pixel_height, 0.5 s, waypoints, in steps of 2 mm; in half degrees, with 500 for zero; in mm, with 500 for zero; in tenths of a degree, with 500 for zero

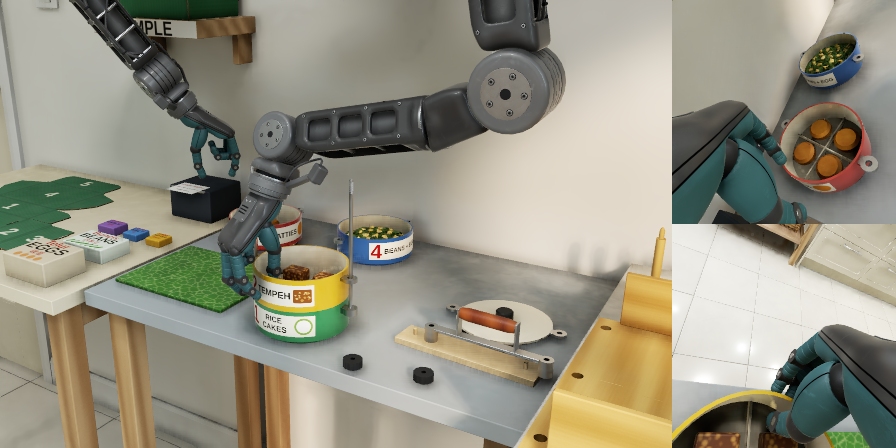R -112 448 1013, 20 97 12, -81 24 -54, 17, tips 15 31 124, 24 63 125, 6 63 125, -10 41 64. L -245 391 1465, 0 100 0, -97 0 -23, 28, tips 15 -17 124, 15 -77 126, 7 -43 74, -10 -41 66. Base. Camera 1294, 0 33 95, 100 0 0

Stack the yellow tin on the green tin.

R261267436500500500499t500500500i500500500m500500500r500500502 L216170451500500500499t500500500i500500500m500500500r500500500
